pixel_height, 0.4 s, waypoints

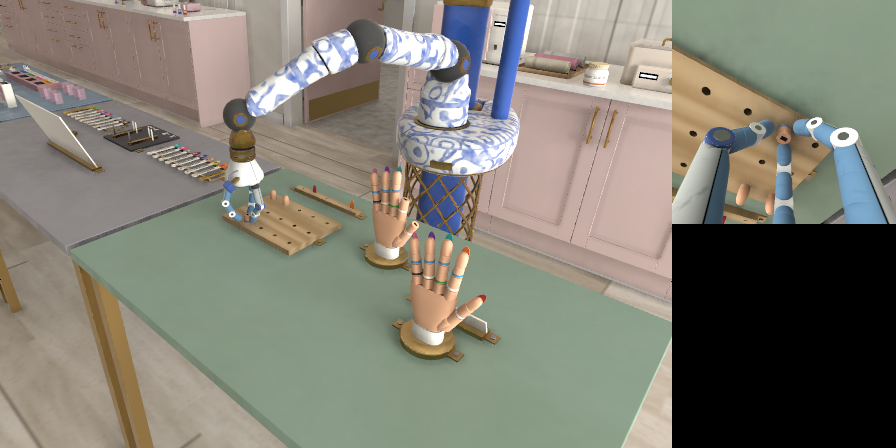R -210 587 1093, 0 100 -1, -74 0 67, 26, tips 0 -21 146, 18 10 146, -18 10 146. Base. Camera 622, 1 49 87, 100 -2 0

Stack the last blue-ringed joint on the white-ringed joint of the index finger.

R247214032501500500493t500504500i496498500m504498500 B500500500
